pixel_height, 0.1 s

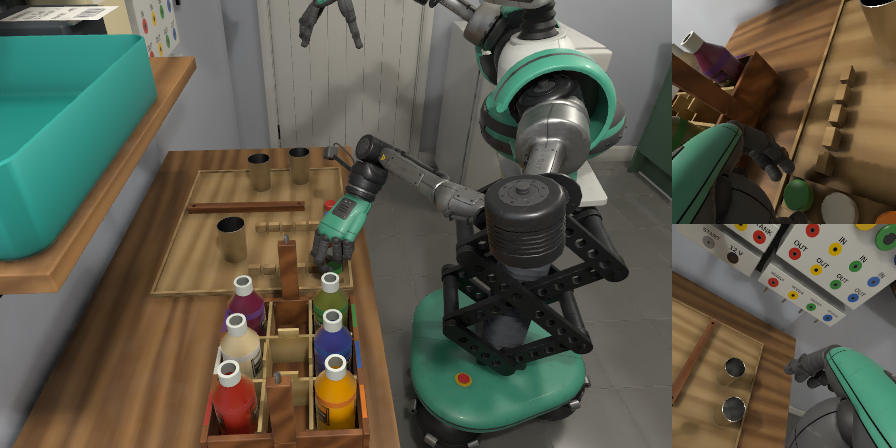R -11 271 1046, 0 100 0, -99 0 17, 96, tips 15 -12 123, 21 106 124, 4 106 125, -13 107 122, -28 104 102. L -4 592 705, 2 100 0, 67 -1 74, 37, tips 15 -22 124, 23 -73 125, 6 -74 125, -10 -40 66, -21 -39 59. Base. Camera 641, 0 58 81, 100 0 0

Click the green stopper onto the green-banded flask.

R331041371 L334263036500500500492t500497500i500504500m500504500r500499500l500500501 B500500500
